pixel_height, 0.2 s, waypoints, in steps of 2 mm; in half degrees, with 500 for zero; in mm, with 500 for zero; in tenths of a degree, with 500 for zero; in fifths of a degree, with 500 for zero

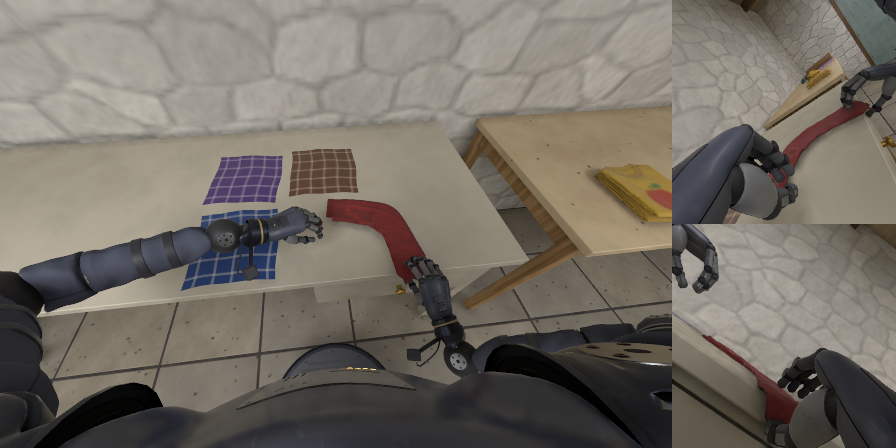R 208 594 250, -21 54 81, -14 -84 52, 42, tips 15 20 124, 21 76 125, 4 79 125, -13 78 122, -27 81 110. L -58 516 320, 48 85 22, -77 53 -36, 8, tips 15 -35 124, 21 -58 125, 4 -58 125, -12 -59 122, -28 -61 109. Base. Head -5 55. Camera 1394, 0 82 57, 100 0 0

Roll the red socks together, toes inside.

R409271401500500500502t500494500i500498500m500495500r500496500l500498500 L314236439t500500500m500500500l500500500 B500500500
